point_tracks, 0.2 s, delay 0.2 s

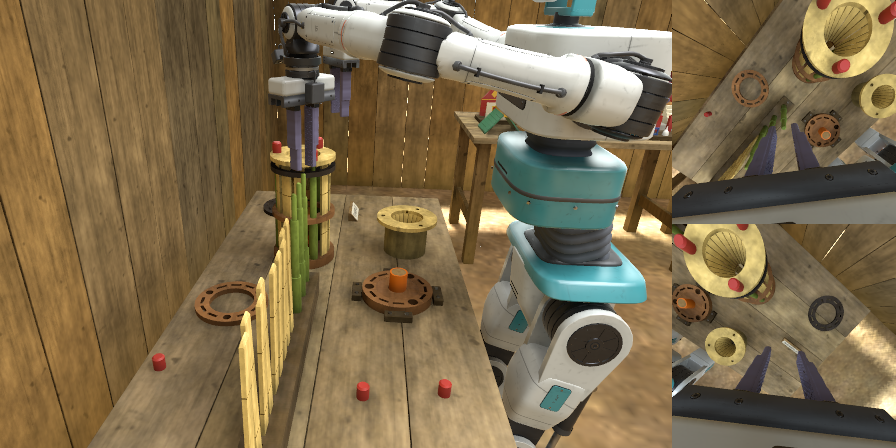R 10 -315 1331, -1 91 41, -43 -38 82, 48. L -66 -125 966, -2 91 41, 71 -28 65, 28. Base. Camera 608, 2 -91 -41
0: (339.4, 63.7, 1.281)
1: (344.1, 111.5, 1.303)
2: (333.4, 106.9, 1.358)
10: (301.6, 100.3, 0.917)
11: (311.1, 158.6, 0.982)
12: (293.3, 163.3, 0.951)
base: (0.000, 0.000, 0.000)

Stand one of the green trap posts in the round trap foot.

10: (301.3, 116.2, 0.928)
11: (310.8, 172.8, 0.993)
12: (293.2, 177.9, 0.962)
